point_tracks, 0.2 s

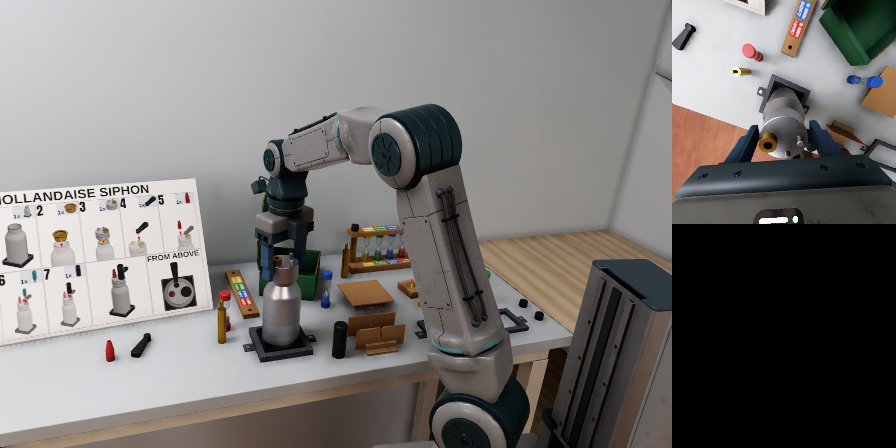R -103 87 1122, -7 92 38, 67 -24 70, 71. Base. Camera 689, 7 -92 -38
0: (284.7, 210.3, 1.076)
1: (264.9, 274.3, 1.090)
2: (299.2, 260.6, 1.154)
base: (0.000, 0.000, 0.000)

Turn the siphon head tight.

0: (284.8, 210.4, 1.076)
1: (265.6, 274.6, 1.089)
2: (298.6, 260.4, 1.155)
